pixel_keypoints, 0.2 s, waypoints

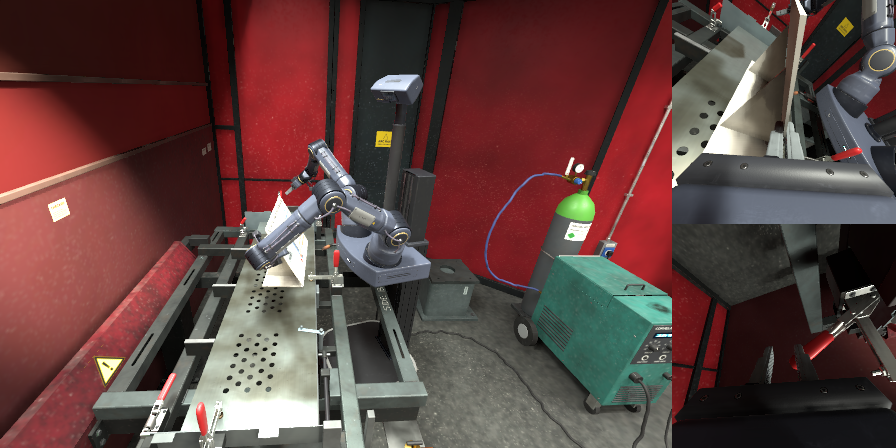R -319 -212 2010, -72 58 39, -19 37 -91, 30. L -220 116 1227, 18 2 98, 89 -43 -15, 3. Base. Camera 836, 5 -91 -41

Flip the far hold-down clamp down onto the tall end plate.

R459441511448456511445459511 L435541512447537512445539510 B500499500
